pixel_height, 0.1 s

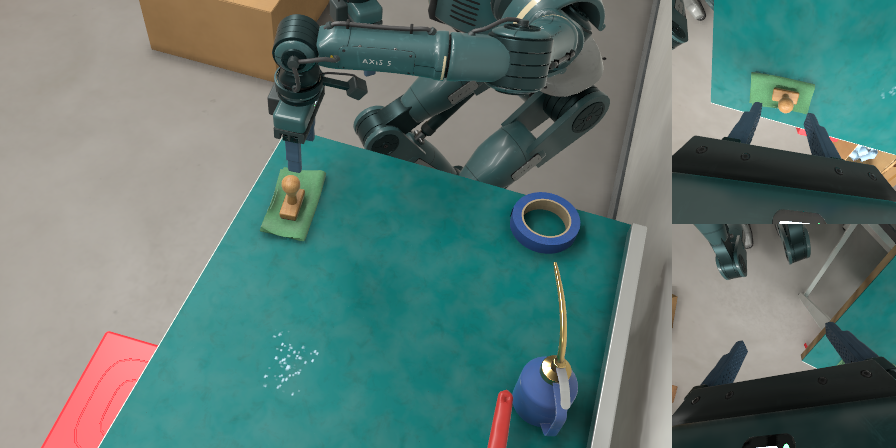R 34 887 1068, 0 100 0, 40 0 -92, 110. L -57 865 800, -1 100 0, -26 -1 -96, 60. Camera 1014, 0 80 60, 100 0 0

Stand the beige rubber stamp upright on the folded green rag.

R355048126 L312137169500500500500
